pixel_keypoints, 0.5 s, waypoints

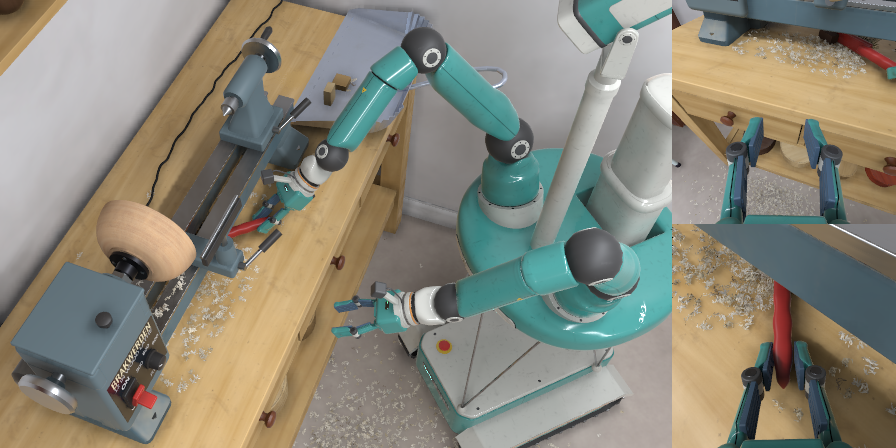R -166 -6 1731, -67 61 41, -37 -77 53, 22. L 11 190 1530, -90 18 40, 8 -82 57, 44. Camera 1440, -1 -57 -82

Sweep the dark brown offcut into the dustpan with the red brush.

R468460490435517491431507484 L560627499506619500503662500
